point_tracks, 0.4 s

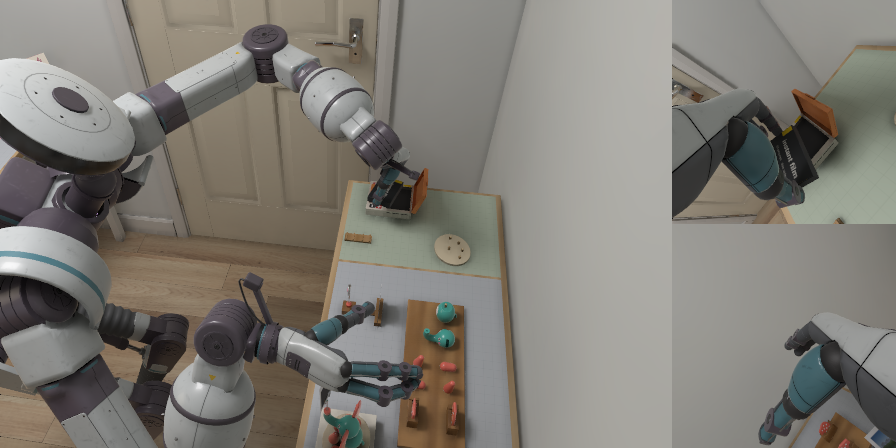R 79 184 881, 89 -16 43, 43 60 -68, 119, tips 21 -14 152, 30 130 154, 6 130 155. L 130 -98 1450, -13 63 77, -45 65 -61, 60, tips 21 -2 154, 21 -109 155, 9 -56 78. Base. Camera 1874, 0 -69 -73
0: (316.4, 361.2, 0.829)
1: (364.9, 309.5, 0.927)
2: (408.8, 375.2, 0.834)
3: (0.021, -0.014, 0.152)
4: (0.030, 0.130, 0.154)
5: (0.006, 0.130, 0.155)
10: (395.7, 151.5, 1.357)
11: (379.3, 194.9, 1.425)
12: (391.7, 175.8, 1.474)
13: (0.021, -0.002, 0.154)
14: (0.021, -0.109, 0.155)
15: (0.009, -0.056, 0.078)
base: (0.000, 0.000, 0.000)

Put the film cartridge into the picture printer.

0: (316.5, 361.2, 0.829)
1: (365.0, 309.5, 0.927)
2: (409.0, 375.2, 0.833)
10: (397.7, 147.5, 1.411)
11: (385.6, 189.5, 1.479)
12: (388.6, 173.0, 1.522)
13: (0.021, -0.013, 0.154)
14: (0.022, -0.099, 0.155)
15: (0.009, -0.056, 0.079)
